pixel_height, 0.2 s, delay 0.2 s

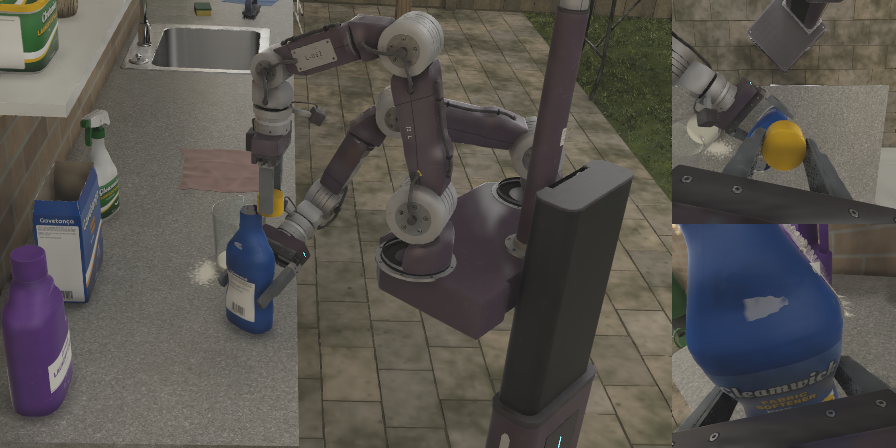R -123 1007 1531, -57 47 -67, -76 0 65, 99. L -74 791 1510, 0 100 -1, -19 0 -98, 49. Camera 1095, 3 48 87, 100 -6 0

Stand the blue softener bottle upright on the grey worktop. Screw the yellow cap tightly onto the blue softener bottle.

R243289087500500500491 L269199304500402501490
